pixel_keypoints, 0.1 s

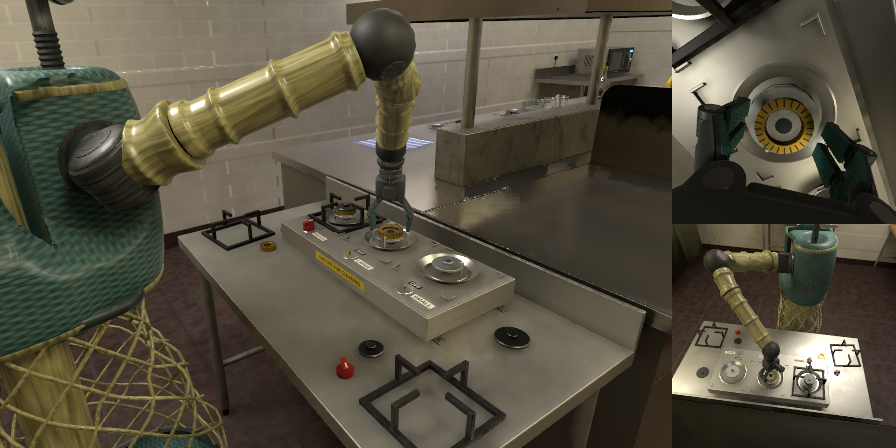R 158 3 1344, 4 92 38, 98 4 -19, 90. Base. Camera 1475, -3 -92 -38

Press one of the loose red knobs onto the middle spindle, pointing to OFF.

R547422500529482498564482502 B500500500
